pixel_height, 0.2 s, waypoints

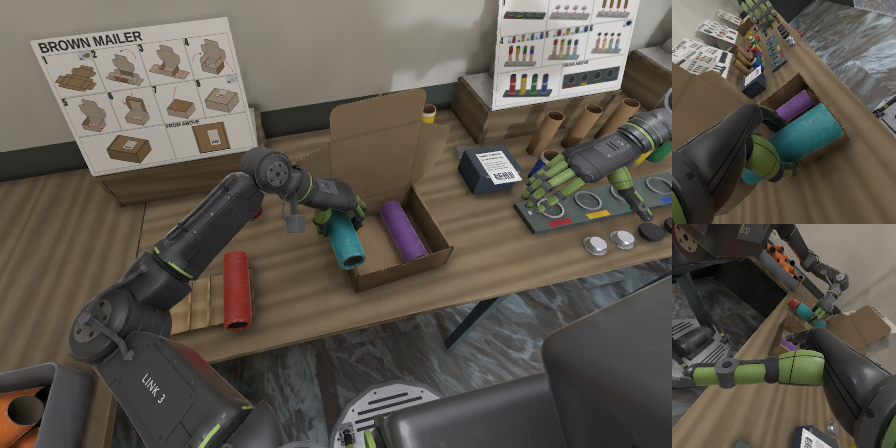R 421 482 390, -18 98 -7, -93 -20 -30, 96, tips 106 -16 70, 22 113 121, 4 117 123, -13 115 119, -30 108 100. L -6 542 382, 5 100 1, -95 5 -30, 49, tips 15 -14 124, 23 -78 126, 6 -78 125, -10 -43 56, -22 -41 51. Base. Camera 686, -2 81 59, 100 3 0

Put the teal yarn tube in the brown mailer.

R561202205t500500500i500501499m500500500r500499500l500502499 L376219128503499495486t501479497i499510499m500511498r500500500l500500500 B500500499
